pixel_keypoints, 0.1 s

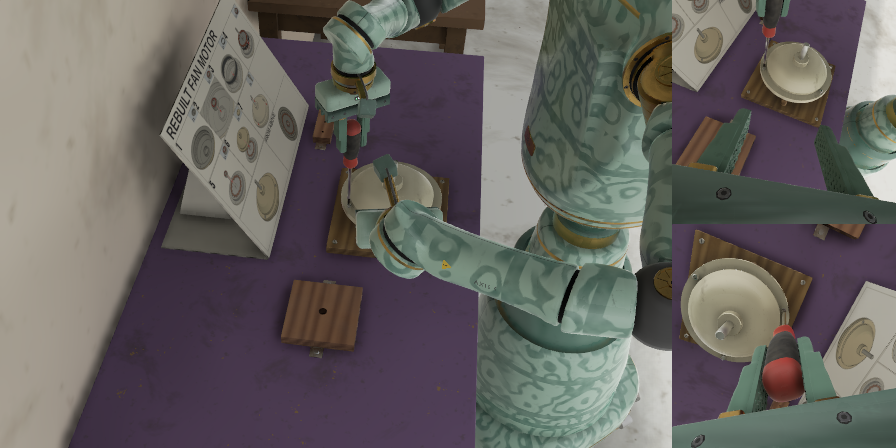R 26 -138 1316, -1 68 73, -90 32 -31, 26. L 79 -7 1143, -3 -12 99, 100 -4 3, 60. Base. Camera 1090, 0 -68 -73

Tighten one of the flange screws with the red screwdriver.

R516293505520377502509384507 L563507500581489500526492500 B500500500
